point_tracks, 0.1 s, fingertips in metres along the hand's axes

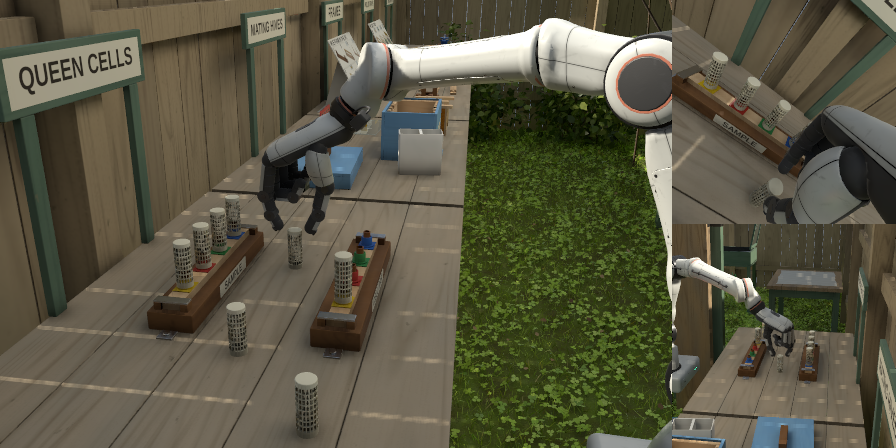R -71 -5 1094, -4 93 36, -98 -11 17, 19, tips 21 38 177, 22 96 178, 9 61 105, -14 57 94, -30 55 84. Camera 471, 0 -93 -36
0: (294.7, 152.2, 1.051)
1: (304.7, 221.6, 1.091)
2: (282.5, 219.1, 1.097)
3 thumb: (0.021, 0.038, 0.177)
4 index: (0.022, 0.096, 0.178)
5 middle: (0.009, 0.061, 0.105)
6 ring: (-0.014, 0.057, 0.094)
7 little: (-0.030, 0.055, 0.084)

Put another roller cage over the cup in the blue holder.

0: (295.1, 159.8, 1.055)
1: (303.0, 228.4, 1.095)
2: (284.8, 226.3, 1.101)
3 thumb: (0.021, 0.043, 0.177)
4 index: (0.022, 0.091, 0.178)
